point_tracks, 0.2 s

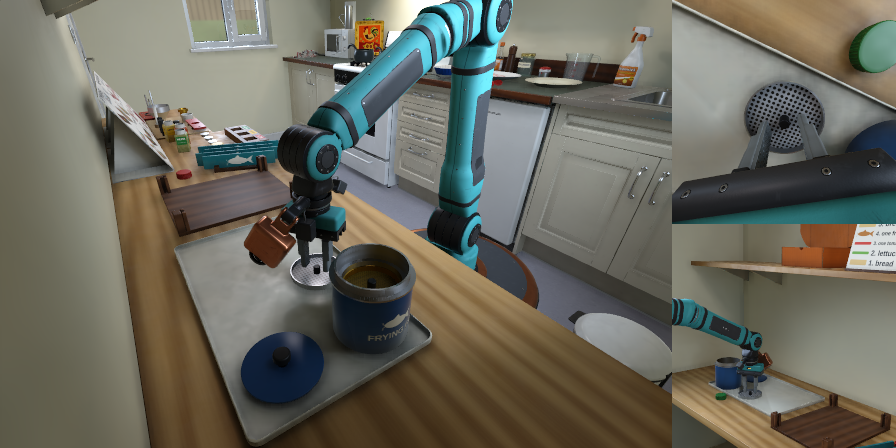R -39 76 680, 2 86 50, 93 17 -32, 36. Camera 440, -2 -86 -51
0: (311.9, 207.5, 0.620)
1: (302.4, 258.4, 0.689)
2: (328.1, 264.1, 0.671)

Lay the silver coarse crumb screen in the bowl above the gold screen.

0: (312.3, 212.8, 0.625)
1: (302.9, 262.8, 0.694)
2: (328.3, 268.5, 0.676)
